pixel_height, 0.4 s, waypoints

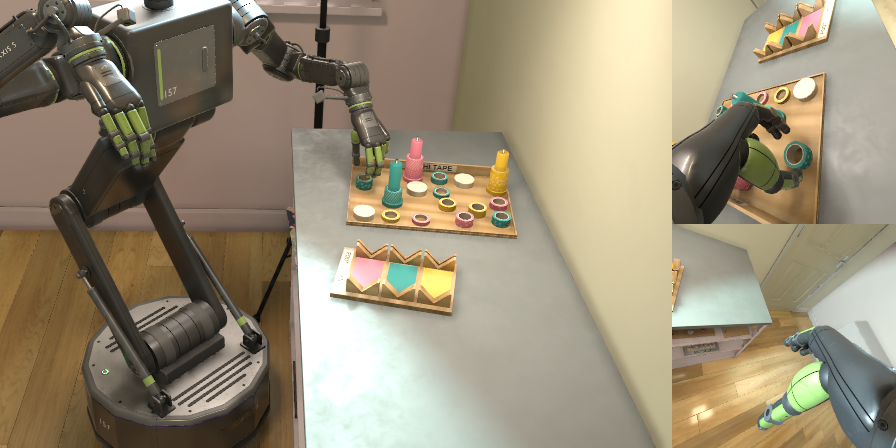R -308 668 1200, 0 100 0, 75 0 -66, 96, tips 15 -12 123, 21 106 124, 4 106 125, -13 107 122, -28 104 102. L 124 1020 1767, 1 100 0, -48 1 88, 53, tips 15 -13 124, 24 -80 125, 6 -81 125, -10 -40 66, -21 -40 59. Base. Camera 1081, 3 56 83, 100 -5 0

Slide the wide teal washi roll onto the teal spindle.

R125142413 L364166060500500500501t500501500i500500500r500500500l500500499 B500500500
